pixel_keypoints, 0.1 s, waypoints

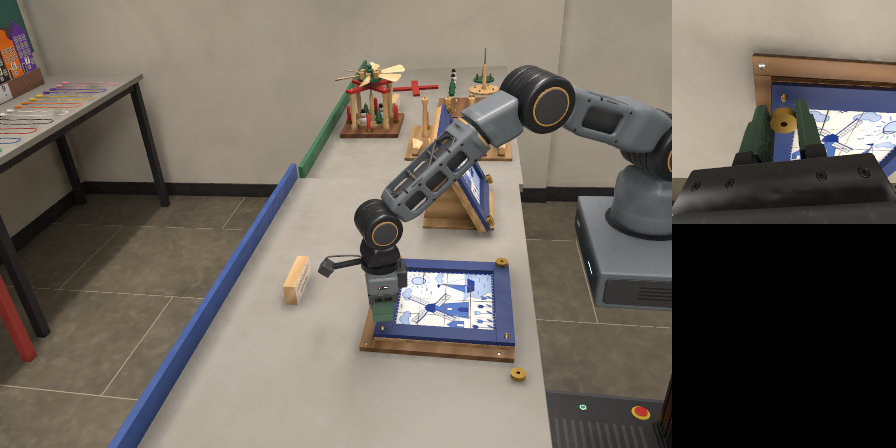R 88 162 1106, 8 86 50, -4 -50 86, 25. Base. Camera 775, -9 -86 -50

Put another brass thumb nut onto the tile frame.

R542559508546641518544631498 B500500500
